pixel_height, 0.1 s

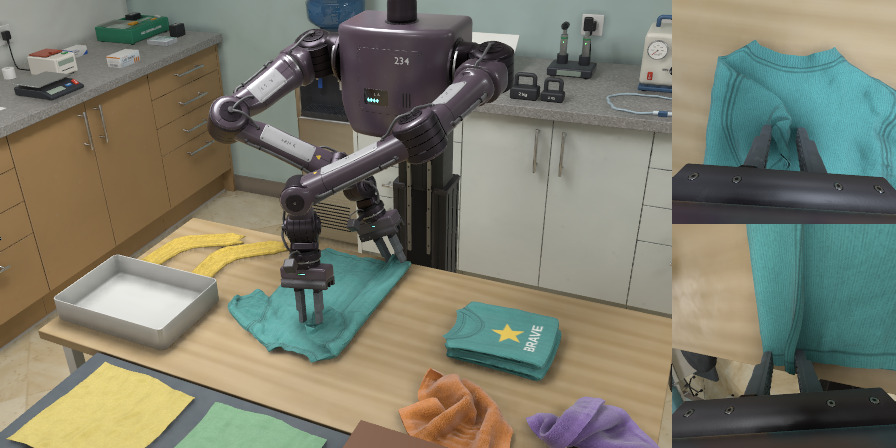R 100 959 1580, 40 89 -21, -79 45 41, 26. L -106 955 1339, 3 96 -28, -91 14 38, 30. Base. Camera 985, -2 47 88, 100 5 0

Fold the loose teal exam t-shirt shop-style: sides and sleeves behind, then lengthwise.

R394257027501500502500 L309315031501501501500 B500500500
